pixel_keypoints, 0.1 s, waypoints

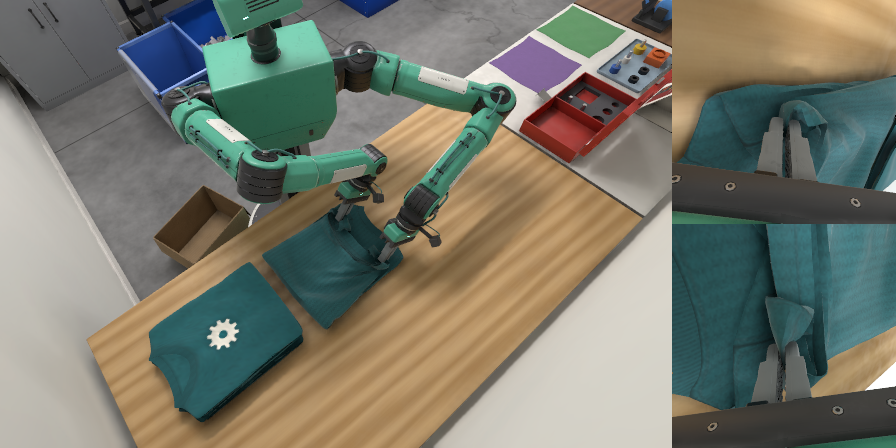R 16 -23 1232, -40 75 53, -66 16 -73, 4. L 139 97 1150, -40 74 53, -67 16 -73, 4. Base. Camera 1900, -7 -51 -86

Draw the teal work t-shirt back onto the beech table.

R521441500508486503500488497 L567503500543551497550547502 B500500500
